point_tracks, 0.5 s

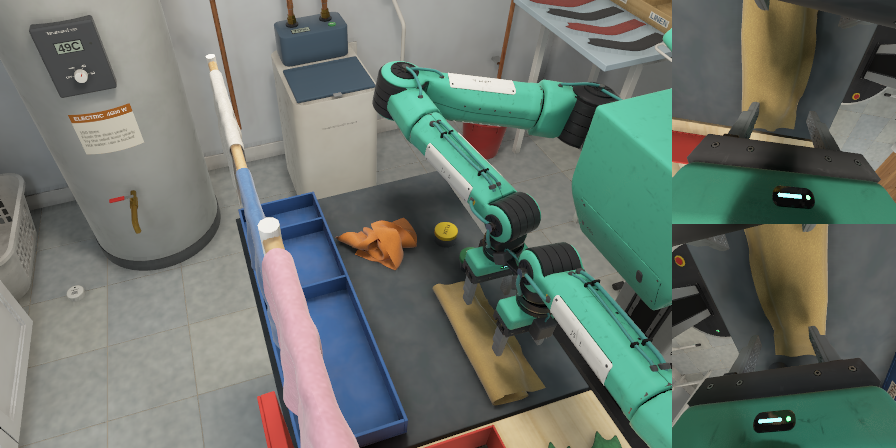R 296 134 1052, 0 70 72, -96 21 -20, 71. L 329 214 969, 1 71 71, 96 -21 20, 71. Base. Camera 923, -5 -70 -71
0: (499.3, 250.9, 0.966)
1: (506.7, 286.1, 1.061)
2: (464.9, 296.9, 1.043)
10: (534.3, 301.4, 0.884)
11: (539.5, 335.2, 0.978)
12: (494.5, 347.7, 0.960)
base: (0.000, 0.000, 0.000)

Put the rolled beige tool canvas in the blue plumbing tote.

0: (485.8, 252.9, 0.959)
1: (500.5, 285.9, 1.054)
2: (451.3, 300.0, 1.037)
10: (521.1, 303.4, 0.876)
11: (533.0, 335.1, 0.971)
12: (480.2, 350.8, 0.953)
